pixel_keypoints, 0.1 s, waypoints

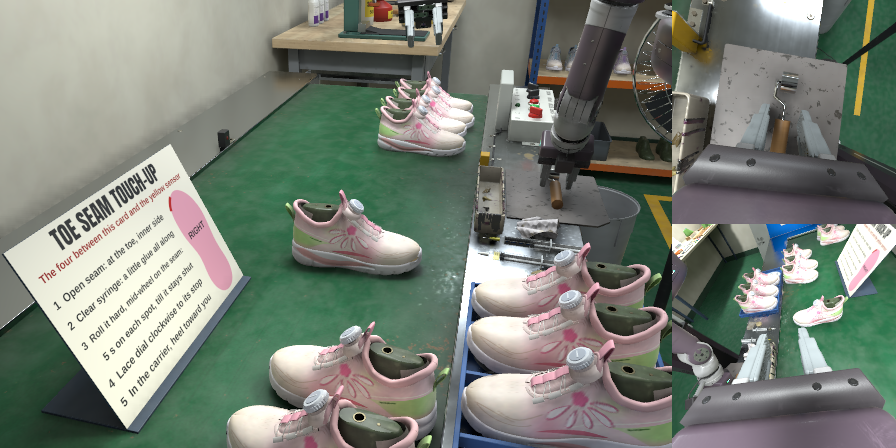R 165 -350 1100, -4 84 -54, -99 5 15, 40. L 459 -92 1228, 13 55 83, 96 13 -23, 40. Base. Camera 512, 0 -89 -46

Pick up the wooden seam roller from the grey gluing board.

R584160500 L729382504732440504702436503 B500500500
